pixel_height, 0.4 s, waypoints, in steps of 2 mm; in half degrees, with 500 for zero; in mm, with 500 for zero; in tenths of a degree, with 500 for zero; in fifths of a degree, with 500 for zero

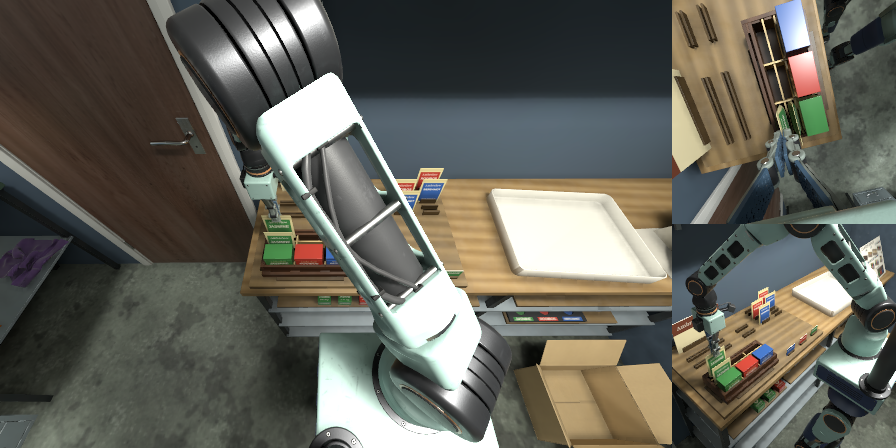R -173 593 446, 1 100 0, 0 0 -100, 0. Base. Head 0 55. Camera 1581, 0 82 57, 100 0 0

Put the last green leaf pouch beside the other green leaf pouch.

R276220480500500500499 B500500500
